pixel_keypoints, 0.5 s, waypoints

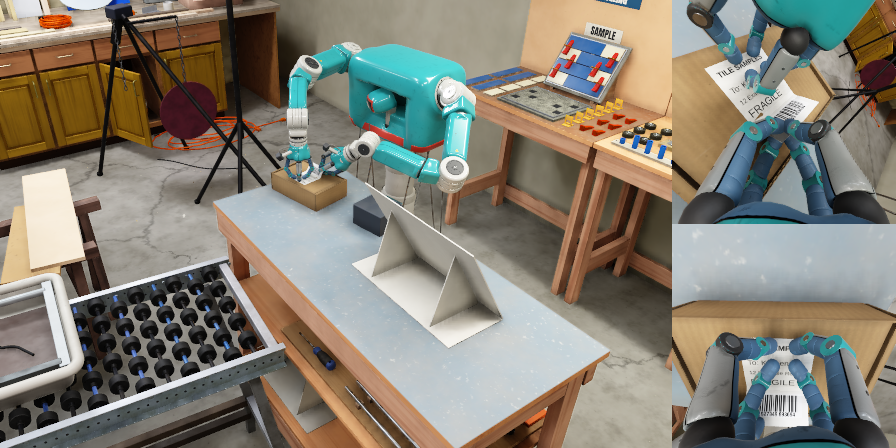R -127 -164 2099, 0 85 52, -3 -52 85, 20, tips 0 -18 120, 16 0 120, 0 16 120, -16 0 120. L -46 -194 2116, -70 31 64, -50 -86 -13, 0, tips 0 7 123, 7 0 123, 0 -7 123, -7 0 122. Base. Camera 1067, 0 -84 -54

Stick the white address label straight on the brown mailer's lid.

R462385504463435507463428502t500500502i500500501m500500501r499500501 L510396499483409499487421500t500504500i504500500m500496500r496500500 B500500500
